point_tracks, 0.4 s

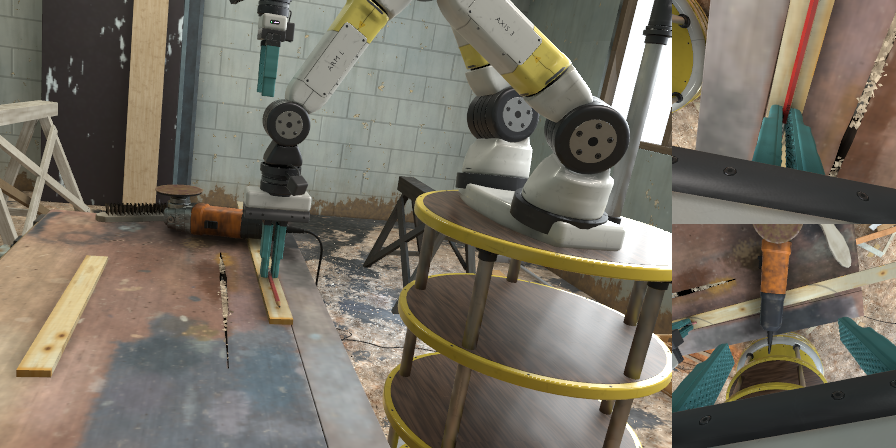R -146 -281 1217, -13 96 25, -20 -27 94, 110. L -118 81 1044, -13 96 24, -97 -7 -25, 7. Camera 380, 13 -96 -25
0: (270.6, 27.5, 1.188)
1: (267.4, 89.6, 1.156)
2: (261.9, 86.1, 1.279)
10: (275.8, 203.3, 1.014)
11: (261.0, 268.2, 1.041)
12: (276.0, 269.0, 1.047)

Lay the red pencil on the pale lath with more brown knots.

0: (270.7, 27.4, 1.187)
1: (267.5, 89.5, 1.156)
2: (261.9, 86.0, 1.278)
10: (276.0, 205.1, 1.014)
11: (262.9, 270.0, 1.041)
12: (274.0, 270.5, 1.046)
